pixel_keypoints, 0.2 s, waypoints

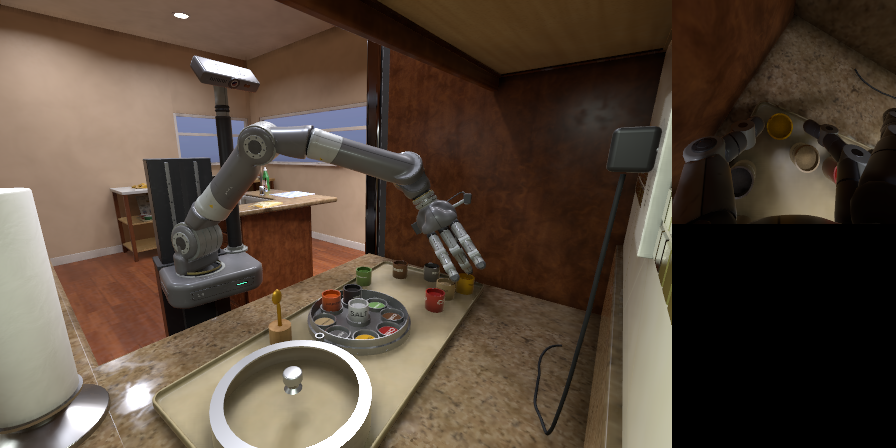R 332 98 780, 52 85 -6, -30 11 -95, 53, tips 0 -39 176, 30 124 157, 0 37 178, -30 125 157. Camera 371, -1 -97 -24

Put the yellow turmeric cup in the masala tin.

R601505505625558509628570500t500500500i500500501m500499500r500501500
